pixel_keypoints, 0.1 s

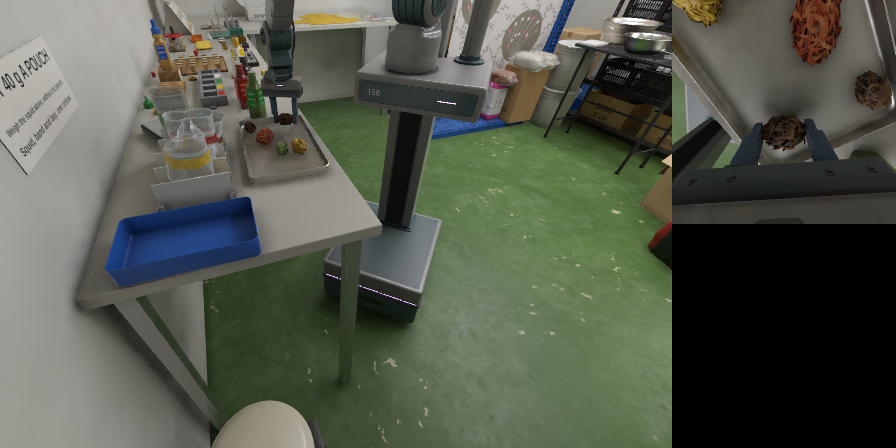R -156 -325 948, -1 76 65, -99 -7 8, 49. Base. Camera 1236, 0 -75 -66

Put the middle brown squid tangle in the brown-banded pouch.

R440258455454325460434324458 B500500500
